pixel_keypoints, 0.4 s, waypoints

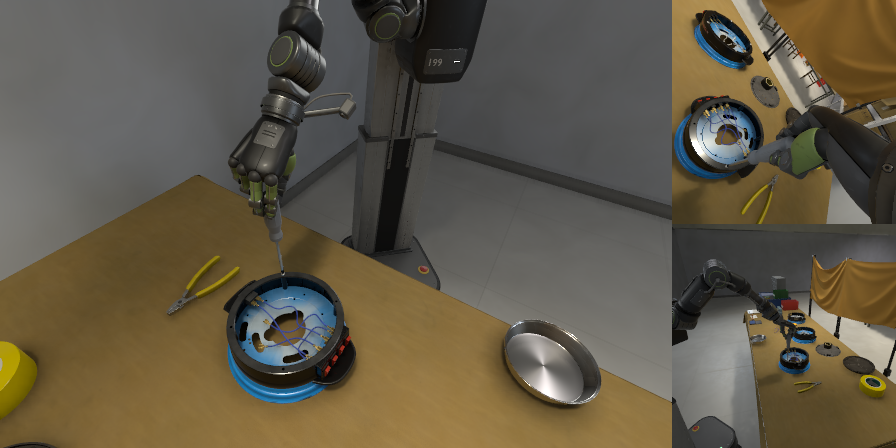R -104 -32 518, -16 74 65, -30 59 -75, 18, tips 18 32 113, 25 65 113, 9 66 114, -12 41 61, -26 46 51. Camera 579, 2 -75 -66

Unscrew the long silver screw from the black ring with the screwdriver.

R436360493437460484430471506t505538479i498481494m497481492r500500500l500500500
